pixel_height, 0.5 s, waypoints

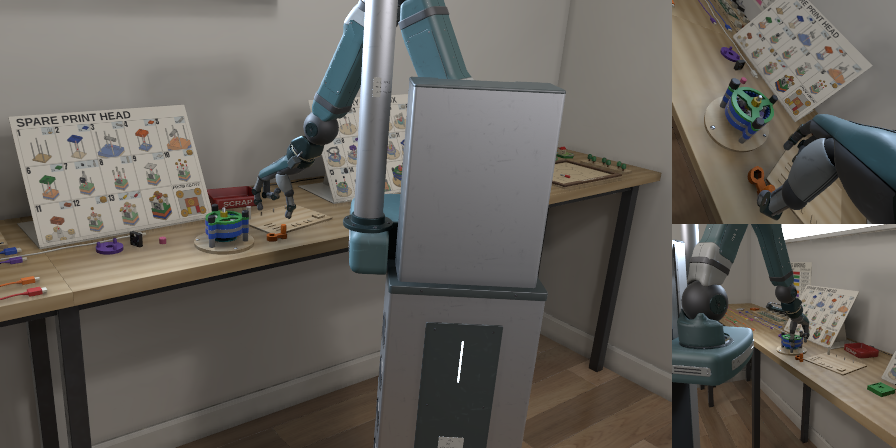R -123 484 1473, 0 100 0, -83 0 55, 45, tips 15 5 122, 15 87 122, 7 44 74. Base. Camera 558, 1 33 94, 100 -4 0

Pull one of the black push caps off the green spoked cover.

R254196103500494500471t501520484i501484486m500500500 B500500500
